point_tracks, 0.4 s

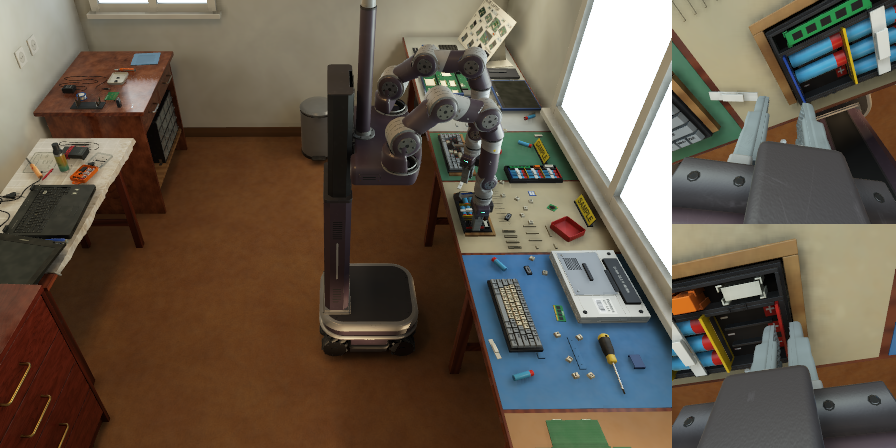R 538 7 2110, 0 75 66, 2 66 -75, 13. L 535 -191 2240, -1 75 67, -57 54 -62, 31. Base. Camera 1435, 0 -75 -66
0: (480.2, 200.6, 2.031)
1: (473.7, 221.9, 2.123)
2: (475.5, 227.6, 2.098)
10: (470.9, 152.0, 2.160)
11: (463.1, 179.5, 2.225)
12: (468.3, 173.4, 2.256)
base: (0.000, 0.000, 0.000)

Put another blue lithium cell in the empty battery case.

0: (480.7, 198.8, 2.026)
1: (473.7, 218.7, 2.124)
2: (476.5, 227.5, 2.086)
10: (471.5, 150.8, 2.166)
11: (463.7, 178.3, 2.230)
12: (468.9, 172.2, 2.261)
